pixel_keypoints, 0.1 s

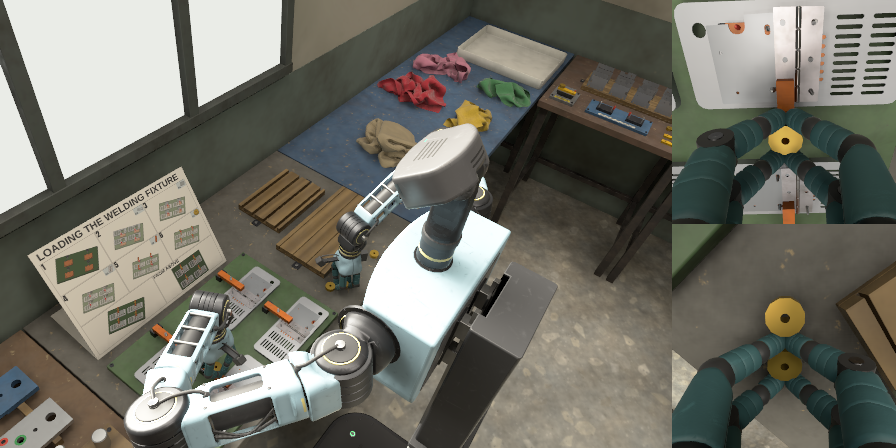R 22 167 1467, -10 70 70, -30 -69 65, 0, tips 19 -6 131, 19 8 131, -19 8 131, -19 -8 131. L -273 323 1186, -10 71 70, -60 52 -61, 0, tips 19 8 131, 19 -6 132, -19 -6 132, -19 7 131. Base. Camera 1139, 10 -70 -70

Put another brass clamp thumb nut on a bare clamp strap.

R513537490509584490507576490t500503499i500493498m500495498r500505498 L377662494377711495383702495t500497499i500505498m500506497r500493497 B500500500
